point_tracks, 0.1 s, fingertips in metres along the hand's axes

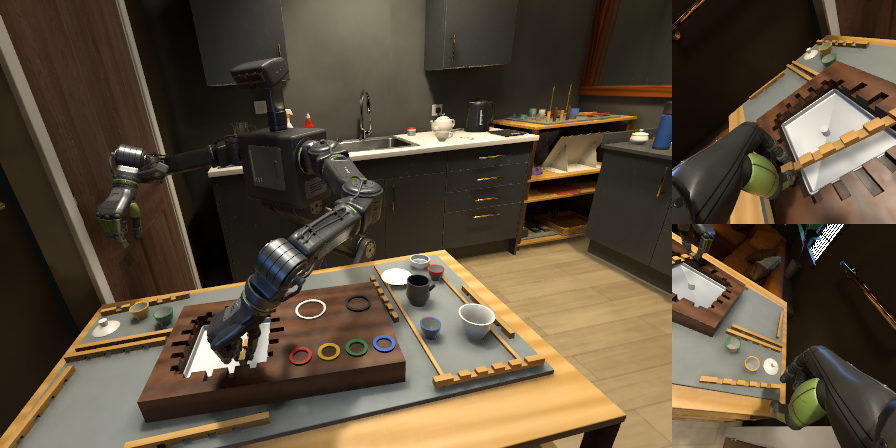R -547 41 883, 7 92 39, -14 40 -91, 16, tips 15 25 124, 15 69 126, 6 43 74, -10 40 66, -21 39 60. L -174 242 613, 8 89 45, 99 -12 6, 0, tips 15 -35 124, 17 -55 126, 7 -45 63, -10 -43 56, -22 -42 51. Base. Camera 536, -7 -92 -39
0: (115.3, 195.5, 0.836)
1: (134.7, 235.4, 0.899)
2: (125.1, 241.3, 0.866)
3 thumb: (0.015, 0.025, 0.124)
4 index: (0.015, 0.069, 0.126)
5 middle: (0.006, 0.043, 0.074)
6 ring: (-0.010, 0.040, 0.066)
7 little: (-0.021, 0.039, 0.060)
10: (225.9, 303.5, 0.559)
11: (246.3, 353.1, 0.614)
12: (235.2, 354.7, 0.612)
13 thumb: (0.015, -0.035, 0.124)
14 index: (0.017, -0.055, 0.126)
15 middle: (0.007, -0.045, 0.063)
16 ring: (-0.010, -0.043, 0.056)
17 little: (-0.022, -0.042, 0.051)
base: (0.000, 0.000, 0.000)

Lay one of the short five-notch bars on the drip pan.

0: (115.2, 195.7, 0.836)
1: (134.5, 235.5, 0.899)
2: (125.0, 241.5, 0.867)
3 thumb: (0.016, 0.024, 0.124)
4 index: (0.016, 0.069, 0.126)
10: (227.0, 305.8, 0.560)
11: (245.9, 355.1, 0.616)
12: (235.0, 356.5, 0.614)
13 thumb: (0.018, -0.056, 0.116)
14 index: (0.020, -0.034, 0.117)
16 ring: (-0.010, -0.043, 0.055)
17 little: (-0.021, -0.041, 0.051)
